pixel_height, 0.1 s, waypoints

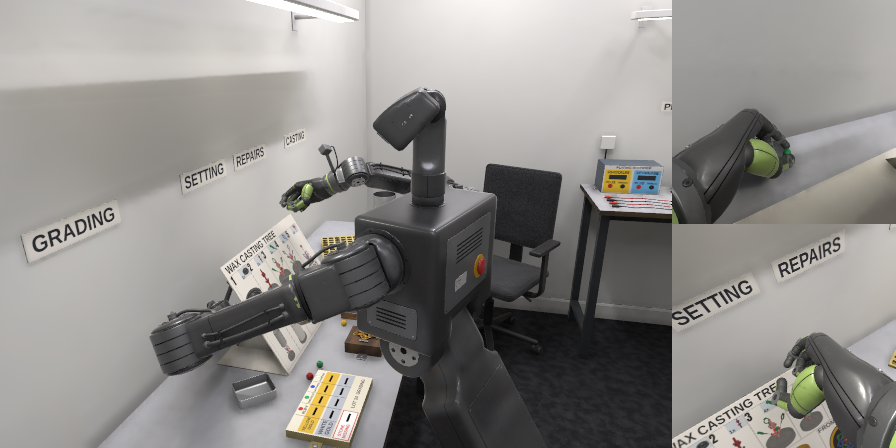R -156 377 1255, -69 57 -43, -53 1 85, 8, tips 18 30 106, 18 64 107, 6 43 74, -10 40 66, -21 39 59. L -330 680 1160, 26 70 66, 93 0 -36, 1, tips 15 -35 124, 16 -59 126, 7 -44 68, -10 -41 60, -22 -40 55. Base. Camera 697, -1 32 95, 100 3 0

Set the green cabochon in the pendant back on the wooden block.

R283209320501498500500i500500500m500500500r500500500l500500500 L218331018500499500499t501495499i501505498m500500500r500500500l500500500 B500499500
